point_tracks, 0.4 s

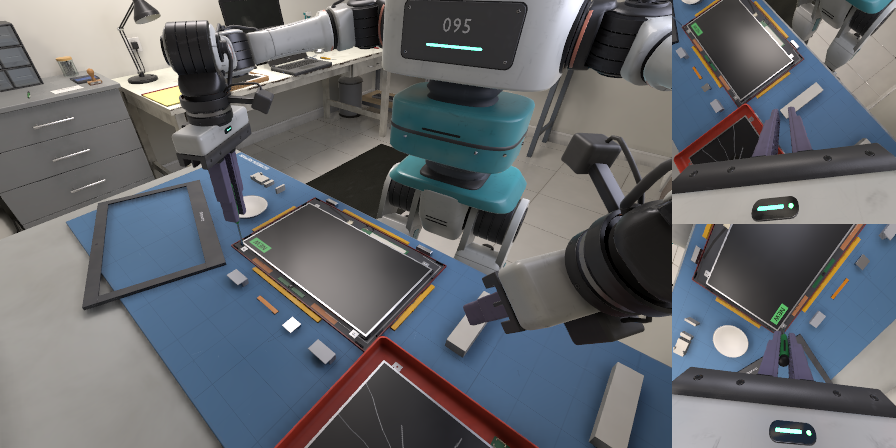R -179 -23 594, 2 79 61, -28 59 -75, 13. L 174 101 393, -12 40 91, 96 -19 21, 16. Base. Camera 443, -2 -79 -61
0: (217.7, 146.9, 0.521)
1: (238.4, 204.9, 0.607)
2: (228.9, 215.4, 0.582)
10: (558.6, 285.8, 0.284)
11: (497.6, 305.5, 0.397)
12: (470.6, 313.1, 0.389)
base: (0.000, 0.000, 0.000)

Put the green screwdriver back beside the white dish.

0: (218.1, 146.4, 0.522)
1: (232.2, 206.8, 0.602)
2: (235.8, 212.3, 0.589)
10: (558.5, 286.3, 0.284)
11: (497.6, 305.9, 0.397)
12: (470.6, 313.5, 0.390)
